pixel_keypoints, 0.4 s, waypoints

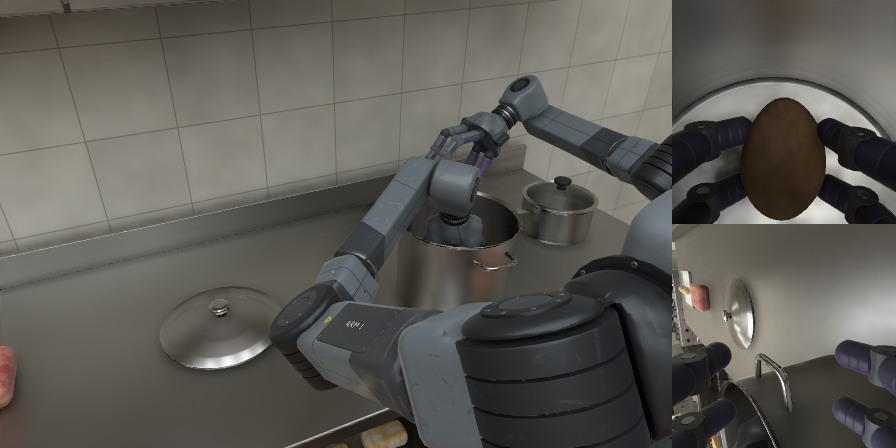R 252 -117 1189, -73 68 -4, 51 58 64, 71, tips 23 -45 176, 22 45 176, -22 45 176, -22 -46 176. L 258 93 1145, 14 62 77, 98 0 -18, 42, tips 22 31 176, 22 -30 176, -22 -33 176, -22 33 176. Camera 699, -2 -86 -50

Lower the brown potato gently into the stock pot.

R644371500601409507612437493t500513500i500488500m500488500r500513500 L616512500626561500601560499t500501500i500499500m500499500r500501500
